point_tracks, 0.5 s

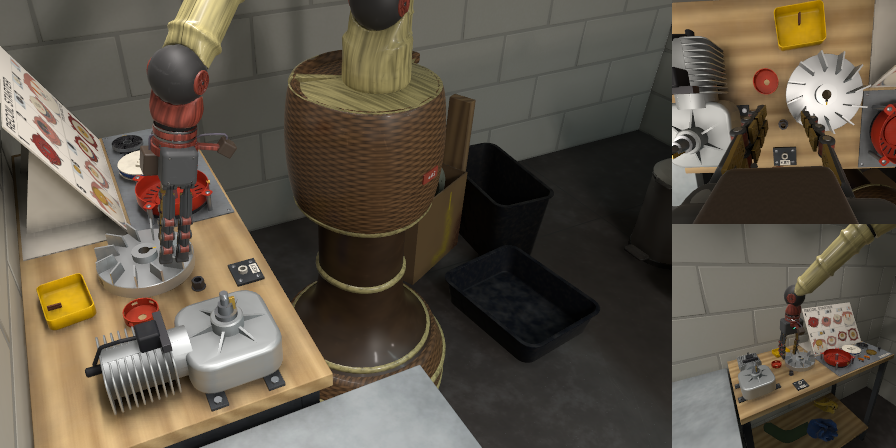R -271 26 1007, -18 85 50, -42 -53 74, 55. Base. Camera 718, 0 -81 -58
0: (171.9, 173.4, 0.946)
1: (173.9, 251.9, 0.979)
2: (163.4, 226.6, 1.034)
base: (0.000, 0.000, 0.000)

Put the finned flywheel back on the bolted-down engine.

0: (125.3, 167.9, 0.999)
1: (143.1, 239.9, 1.042)
2: (134.6, 216.7, 1.097)
